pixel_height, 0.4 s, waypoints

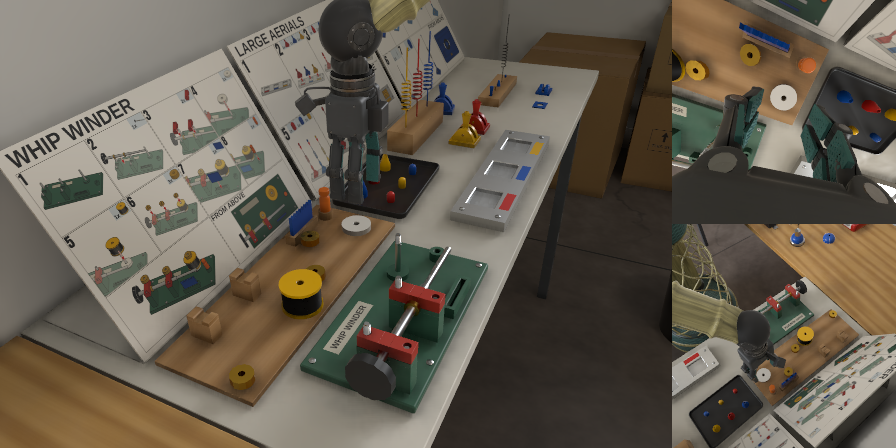R 8 440 796, 0 100 -1, 40 1 91, 62. Camera 537, -3 55 84, 100 5 0

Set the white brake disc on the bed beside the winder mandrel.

R357217027
